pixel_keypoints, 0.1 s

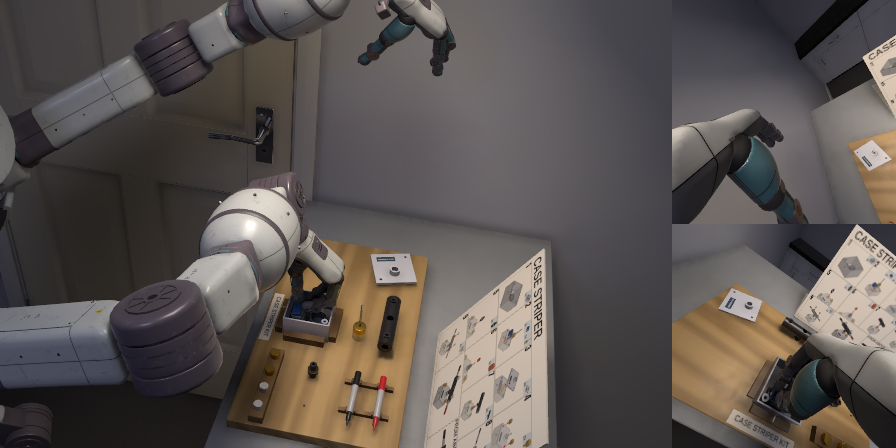R -60 142 1534, -31 70 64, 93 37 5, 0, tips 22 49 152, 33 67 154, 9 68 154. L 123 -301 1470, -27 52 81, -95 -4 -30, 119, tips 21 14 152, 30 -130 154, 6 -130 154. Base. Camera 1157, 6 -78 -63

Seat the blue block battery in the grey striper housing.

R487543499t500501500i500499500m500500500 L589186500t500500500 B500500500
